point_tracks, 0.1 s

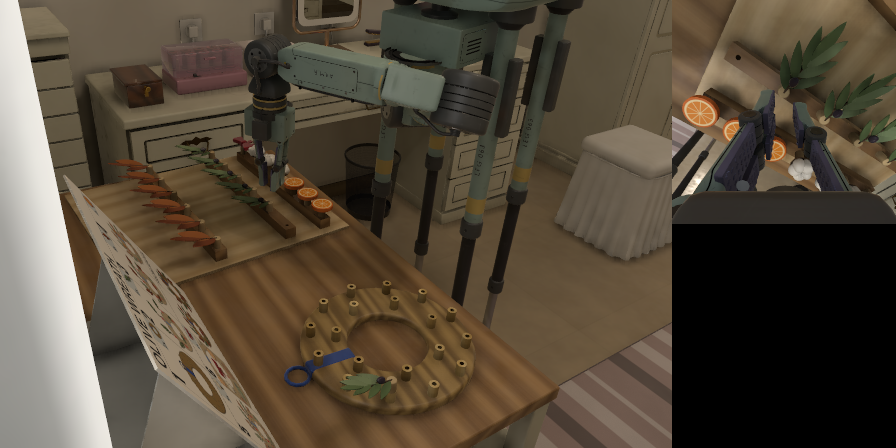R -131 -92 1225, -5 85 52, -94 -21 27, 18. Base. Camera 672, 5 -85 -52
0: (268.9, 120.6, 1.163)
1: (278.1, 178.7, 1.220)
2: (260.8, 175.0, 1.230)
base: (0.000, 0.000, 0.000)

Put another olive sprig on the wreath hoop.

0: (269.7, 137.0, 1.181)
1: (280.0, 193.8, 1.238)
2: (260.4, 189.5, 1.249)
